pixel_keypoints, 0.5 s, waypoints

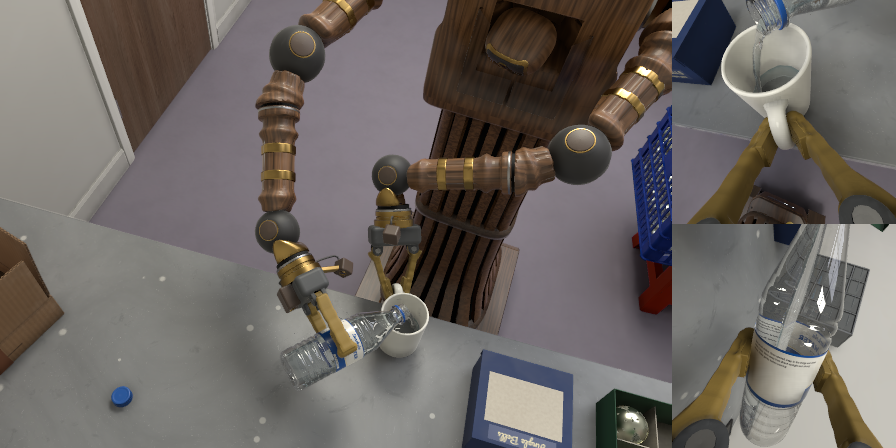R 5 190 820, 47 85 -24, 23 -38 -90, 56. L 107 123 958, 4 100 8, -99 5 -10, 6. Camera 888, 5 -61 -79

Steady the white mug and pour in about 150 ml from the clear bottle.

R466580498497688495508676500 L556501501553602501565601500
